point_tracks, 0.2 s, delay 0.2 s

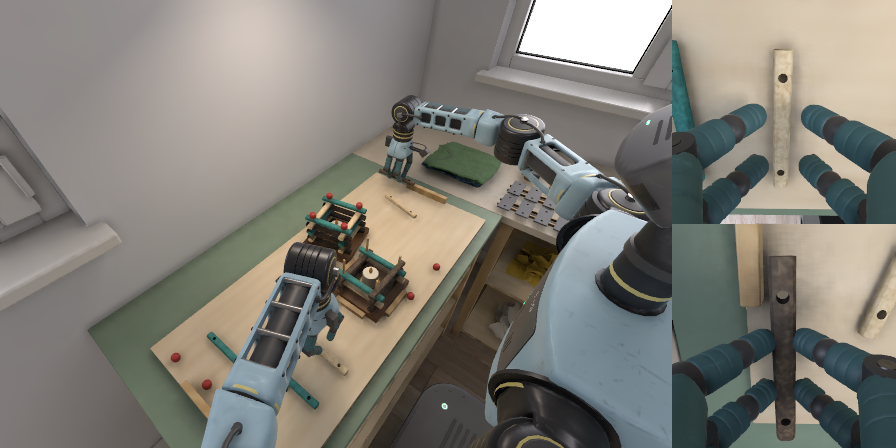R 201 -162 1073, 0 73 68, -61 54 -58, 8, tips 19 -12 130, 19 12 131, -19 13 131, -19 -12 131. L -37 226 652, 1 73 69, 63 -53 56, 20, tips 19 18 131, 19 -18 131, -19 -18 131, -19 18 131. Base. Camera 681, -1 -73 -69
0: (400.9, 141.0, 0.991)
1: (398.0, 171.8, 1.081)
2: (393.6, 175.7, 1.065)
3: (0.019, -0.012, 0.130)
4: (0.019, 0.012, 0.131)
5: (-0.019, 0.013, 0.131)
6: (-0.019, -0.012, 0.131)
10: (313.3, 302.0, 0.569)
11: (323.0, 328.5, 0.663)
12: (309.7, 343.1, 0.640)
13: (0.019, 0.018, 0.131)
14: (0.019, -0.018, 0.131)
15: (-0.019, -0.018, 0.131)
16: (-0.019, 0.018, 0.131)
base: (0.000, 0.000, 0.000)

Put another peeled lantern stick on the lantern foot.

0: (395.9, 130.6, 0.878)
1: (391.5, 166.3, 0.968)
2: (390.5, 169.9, 0.954)
3: (0.019, -0.001, 0.125)
4: (0.019, -0.008, 0.121)
5: (-0.019, -0.006, 0.121)
6: (-0.019, 0.007, 0.122)
10: (313.3, 302.2, 0.569)
11: (322.9, 328.8, 0.662)
12: (309.8, 343.1, 0.640)
13: (0.019, 0.017, 0.131)
